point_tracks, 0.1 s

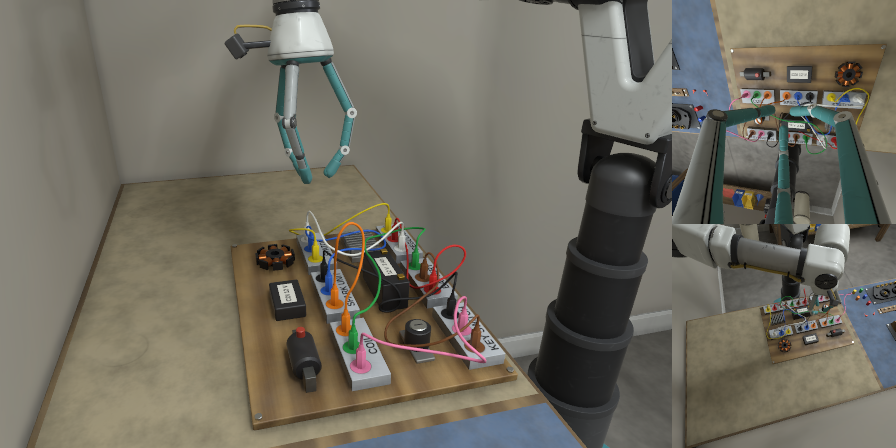R -33 -74 702, 8 95 31, 29 -32 90, 28, tips 0 -22 199, 15 9 199, -19 11 199. Base. Camera 474, 0 -90 -44
0: (302.6, 80.6, 0.665)
1: (305.4, 174.0, 0.680)
2: (316.8, 166.3, 0.724)
3: (0.000, -0.022, 0.199)
4: (0.015, 0.009, 0.199)
5: (-0.019, 0.011, 0.199)
base: (0.000, 0.000, 0.000)

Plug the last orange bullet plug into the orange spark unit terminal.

0: (297.1, 67.0, 0.656)
1: (297.6, 162.5, 0.675)
2: (310.8, 152.8, 0.724)
3: (0.000, -0.027, 0.199)
4: (0.023, 0.014, 0.199)
5: (-0.023, 0.014, 0.199)
